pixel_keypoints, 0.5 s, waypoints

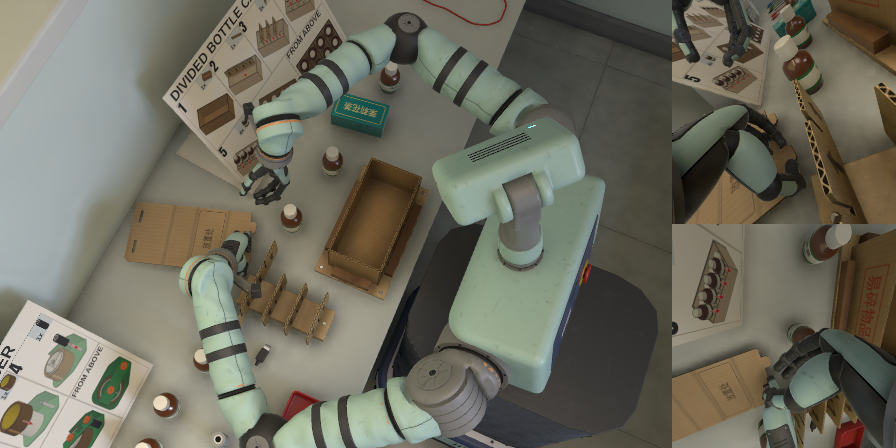R -158 -57 1304, -70 56 45, 66 25 71, 22, tips 13 22 104, 18 56 106, 3 57 105. L -177 68 1373, 12 35 93, -11 94 -34, 10, tips 15 -22 91, 15 -54 92, 5 -37 55. Base. Camera 1326, 0 -35 -94

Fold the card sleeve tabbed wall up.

R439437529390483529405486531t500501500i500499500m500500500 L389525496406560498405542496t500499499i500503499m500499500 B500500500
